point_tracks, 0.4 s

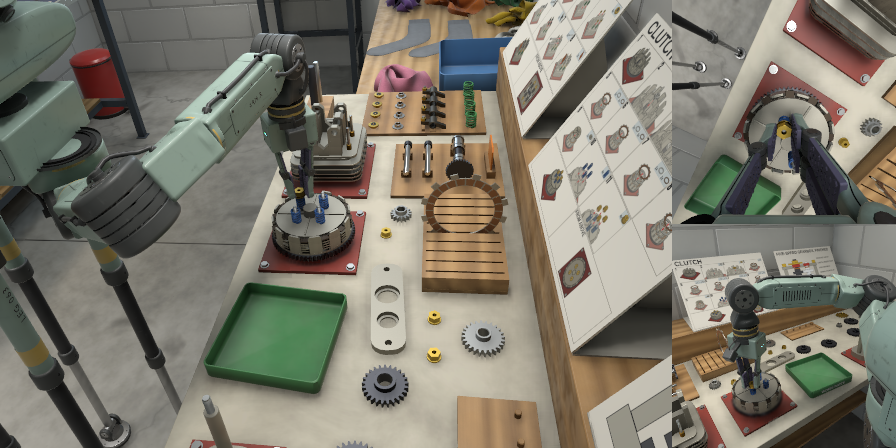R -69 -69 1043, 9 79 61, 92 -30 25, 18. Base. Camera 691, -9 -79 -61
0: (288.3, 126.7, 0.970)
1: (287.6, 188.1, 1.038)
2: (307.0, 182.3, 1.048)
base: (0.000, 0.000, 0.000)

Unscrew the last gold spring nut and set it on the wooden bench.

0: (288.4, 126.4, 0.969)
1: (292.2, 186.4, 1.040)
2: (302.7, 183.3, 1.045)
